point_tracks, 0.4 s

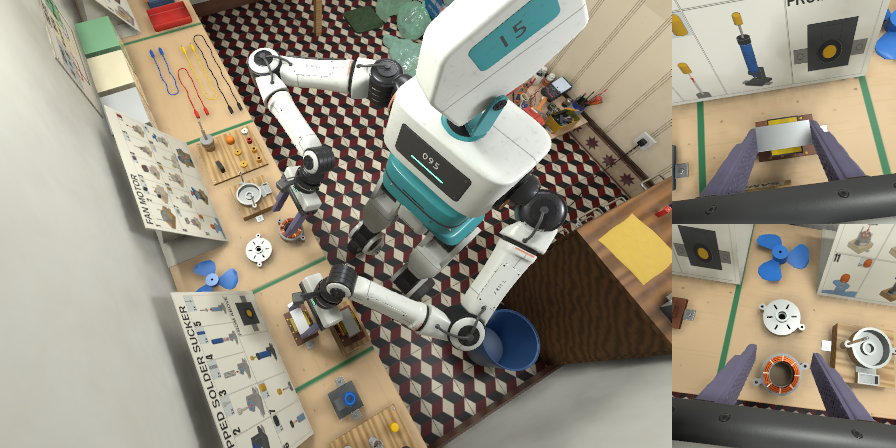R -153 -11 1048, -44 54 72, -46 -82 34, 76. L -99 267 994, -43 54 72, -45 -82 34, 68. Camera 1887, 6 -41 -91
0: (297.2, 194.3, 0.962)
1: (289.1, 232.8, 1.032)
2: (275.6, 205.9, 1.065)
10: (316.2, 303.5, 0.907)
11: (292.5, 305.6, 1.009)
12: (306.0, 334.9, 0.978)

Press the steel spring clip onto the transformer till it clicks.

0: (297.2, 194.4, 0.962)
1: (289.1, 232.8, 1.032)
2: (275.5, 205.9, 1.064)
10: (316.5, 304.7, 0.921)
11: (293.8, 308.2, 1.021)
12: (305.7, 333.9, 0.994)
